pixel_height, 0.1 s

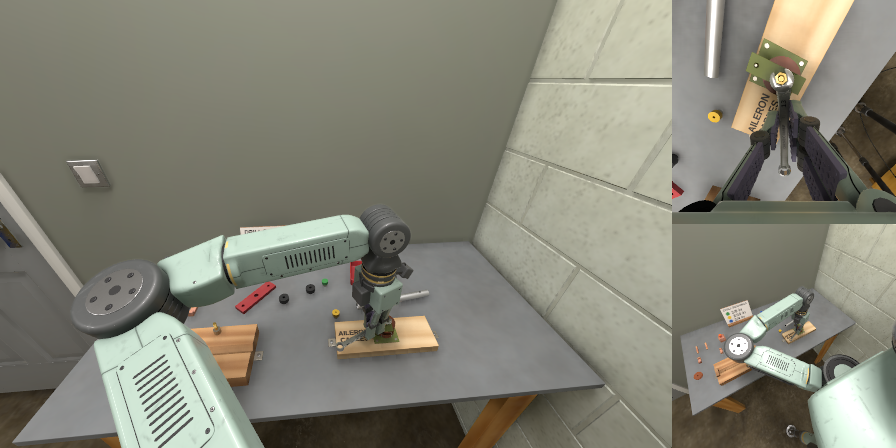R 78 461 341, 0 100 0, 49 0 -87, 11. Base. Camera 548, 0 51 86, 100 0 0

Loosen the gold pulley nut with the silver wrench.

R374326087500479500489 B500500500
